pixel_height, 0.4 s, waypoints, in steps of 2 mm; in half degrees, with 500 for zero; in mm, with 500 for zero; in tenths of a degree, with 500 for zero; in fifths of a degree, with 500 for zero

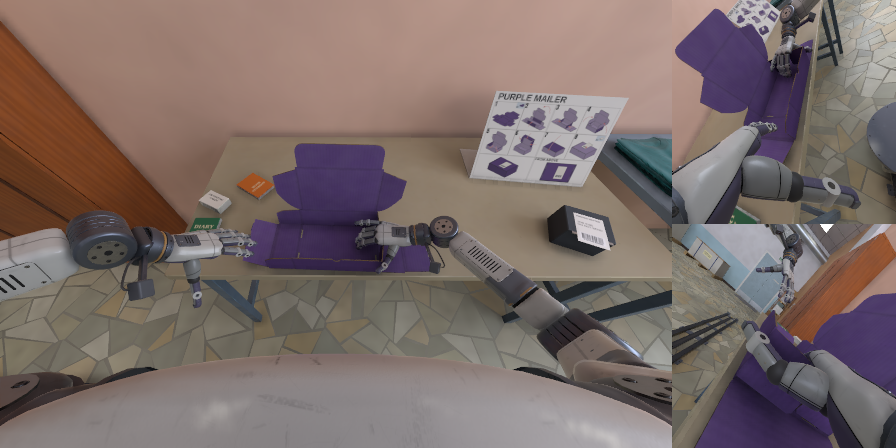R 105 623 352, -48 87 11, -87 -49 8, 8, tips 109 59 55, 20 83 125, 4 82 126, -13 77 122, -36 121 87. L -285 499 223, -8 99 -6, -79 -10 -61, 96, tips 77 11 107, 25 -131 110, 4 -150 105, -17 -145 97, -39 -123 85. Base. Head 0 54. Camera 1402, 0 81 59, 100 0 0

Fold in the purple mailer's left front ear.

R368250384497500497496t500500500i500499500m500494501r500501500l500500500 L223290419498498503500t517495488i501489489m500497497r500500500l500500500 E499500
